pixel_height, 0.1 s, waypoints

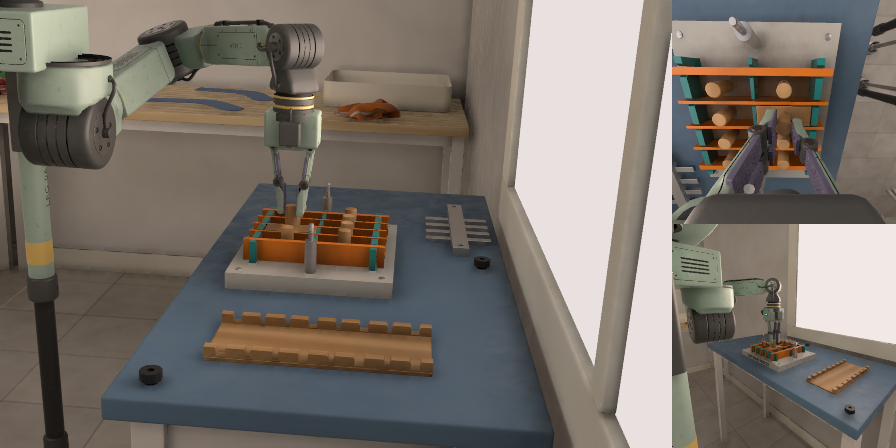R -58 365 1322, 0 100 0, -100 0 8, 17. Base. Camera 468, 1 29 96, 100 -4 0

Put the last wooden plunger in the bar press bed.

R290213084500499500491 B500500500
